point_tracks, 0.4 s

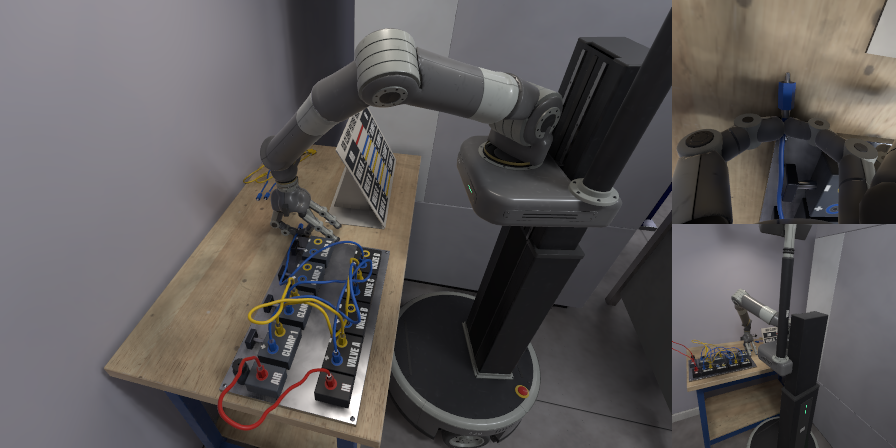R -117 30 1096, 9 76 64, 99 0 -15, 0, tips 0 -12 158, 30 121 160, 0 9 161, -30 121 160. Base. Camera 747, -2 -76 -65
0: (290.2, 201.5, 1.020)
1: (293.7, 232.9, 1.098)
2: (300.1, 232.9, 1.095)
3: (0.000, -0.012, 0.158)
4: (0.030, 0.121, 0.160)
5: (0.000, 0.009, 0.161)
6: (-0.030, 0.121, 0.160)
base: (0.000, 0.000, 0.000)

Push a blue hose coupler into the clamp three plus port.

0: (290.1, 201.5, 1.020)
1: (293.6, 232.8, 1.098)
2: (300.0, 232.9, 1.095)
3: (0.000, 0.005, 0.146)
4: (0.030, 0.109, 0.168)
5: (0.000, -0.019, 0.140)
6: (-0.030, 0.108, 0.169)
